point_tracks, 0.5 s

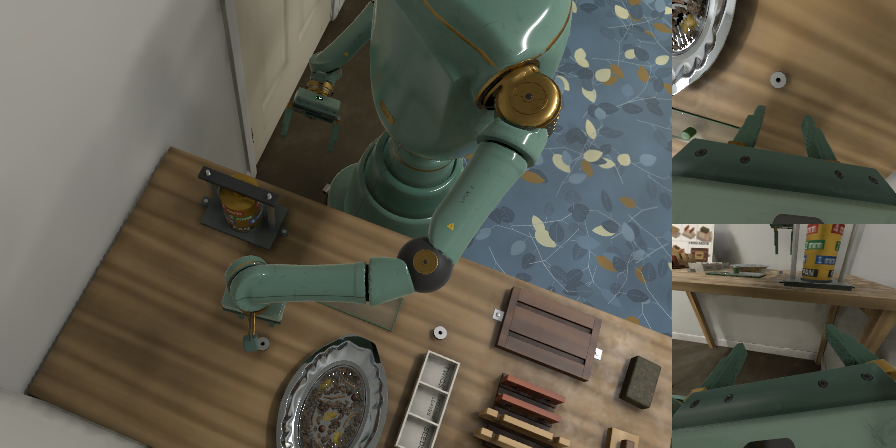R -71 -209 1513, -21 94 -27, -93 -27 -23, 110. L -156 184 1211, -7 41 91, -97 -24 3, 52. Base. Camera 2083, 6 -39 -92
0: (317.1, 96.3, 1.545)
1: (331.0, 147.0, 1.528)
2: (281.6, 130.9, 1.498)
10: (253.2, 297.9, 1.102)
11: (238.9, 311.3, 1.213)
12: (273.8, 320.2, 1.210)
base: (0.000, 0.000, 0.000)

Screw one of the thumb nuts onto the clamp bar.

0: (317.1, 96.3, 1.545)
1: (331.1, 147.0, 1.528)
2: (281.6, 131.0, 1.498)
10: (256.7, 326.5, 1.125)
11: (241.8, 340.4, 1.233)
12: (277.5, 339.7, 1.238)
